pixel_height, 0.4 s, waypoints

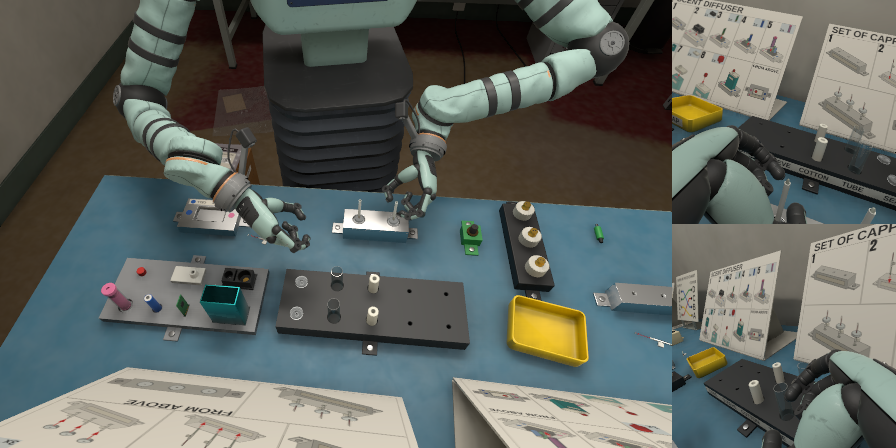R -49 510 365, 81 56 18, 22 0 -98, 18, tips 13 18 91, 14 61 91, 5 37 63. L 95 542 428, -72 55 -41, -50 0 87, 15, tips 14 -20 91, 14 -58 92, 5 -36 62. Camera 618, -1 81 59, 100 1 0

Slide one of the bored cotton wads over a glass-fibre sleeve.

R307228108t500500501i500500500m500499500 L394204086500500500501t500500499i500499500m500500500
